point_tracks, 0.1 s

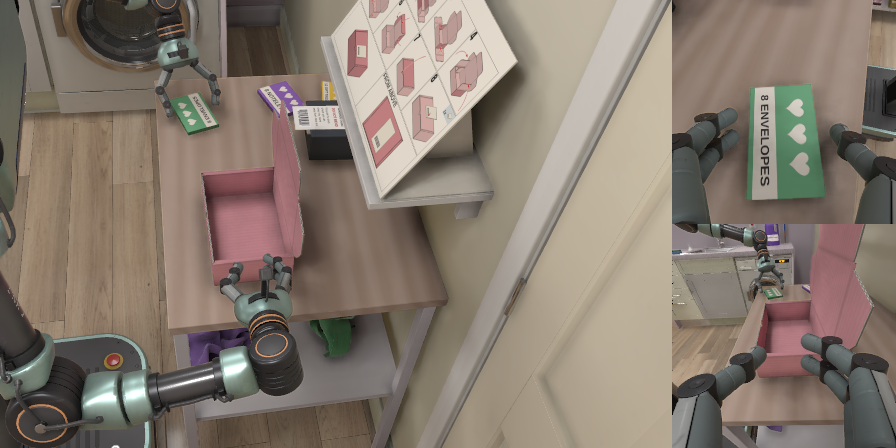R -138 75 1242, -23 -53 82, 97 -10 21, 33, tips 0 -26 146, 12 24 147, -12 24 147. L -328 -272 1678, 23 94 25, -92 30 -26, 88, tips 0 54 146, 12 -52 147, -12 -52 147. Base. Camera 1967, 10 -64 -76
0: (263.6, 311.8, 1.144)
1: (237.3, 268.9, 1.236)
2: (268.4, 265.6, 1.247)
3: (0.000, -0.026, 0.146)
4: (0.012, 0.024, 0.147)
5: (-0.012, 0.024, 0.147)
10: (176.0, 50.9, 1.647)
11: (167.9, 109.6, 1.663)
12: (214.0, 97.4, 1.692)
13: (0.000, 0.054, 0.146)
14: (0.012, -0.052, 0.147)
15: (-0.012, -0.052, 0.147)
base: (0.000, 0.000, 0.000)

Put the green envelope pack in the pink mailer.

0: (263.5, 311.8, 1.144)
1: (237.4, 268.9, 1.236)
2: (268.1, 265.5, 1.247)
3: (0.000, -0.025, 0.146)
10: (176.4, 56.1, 1.658)
11: (168.4, 114.4, 1.674)
12: (214.3, 102.2, 1.703)
